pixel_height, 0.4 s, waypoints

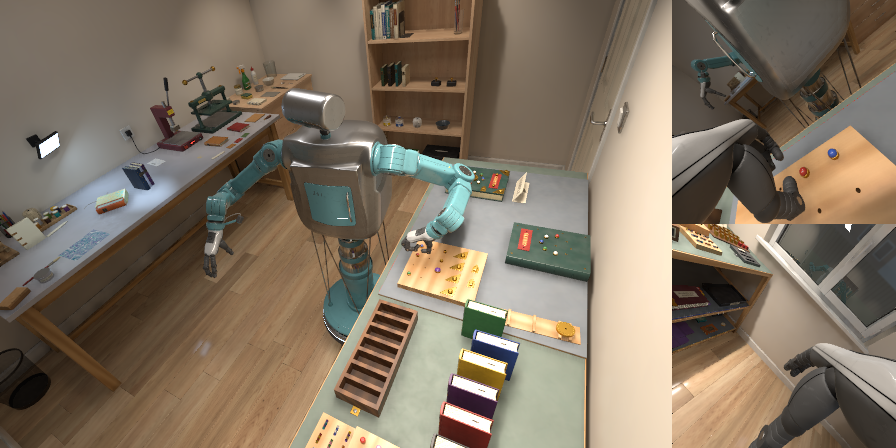R -577 886 921, 0 100 0, -37 0 -93, 96, tips 15 -12 123, 21 106 124, 4 106 125. L 158 954 931, -2 100 1, 95 3 -32, 16, tips 17 -25 106, 17 -69 107, 6 -44 74. Base. Camera 1014, -10 63 77, 99 15 0

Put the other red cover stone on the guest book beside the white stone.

R221262129 L415254048500518500499t500500500m500500499 B500500500
